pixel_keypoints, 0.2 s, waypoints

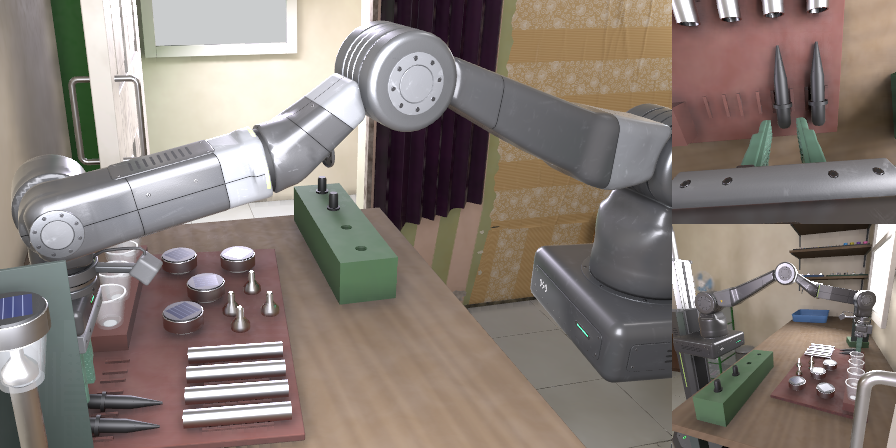R -287 180 791, -1 92 39, 15 39 -91, 28. Camera 527, 1 -92 -39

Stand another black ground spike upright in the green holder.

R234616509
